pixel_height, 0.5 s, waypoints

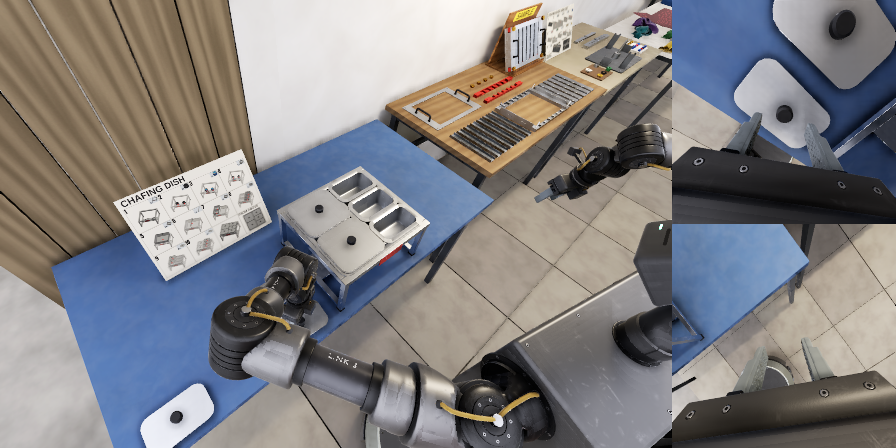R 724 685 691, -8 95 29, 97 0 26, 48. L -45 916 370, 0 100 1, 40 -1 91, 60. Base. Camera 987, 5 78 62, 100 -7 0

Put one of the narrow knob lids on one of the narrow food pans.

R546196303 L299319032499502500460 B500500500
